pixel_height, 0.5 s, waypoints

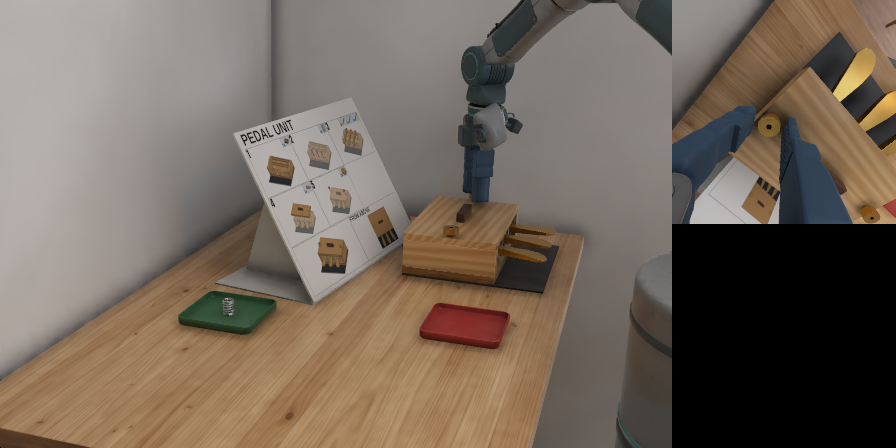R 284 462 1690, 0 100 1, 17 1 -99, 36. Base. Camera 561, 1 30 95, 100 -2 0

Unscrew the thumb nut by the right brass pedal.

R469193098499632501500 B500500500
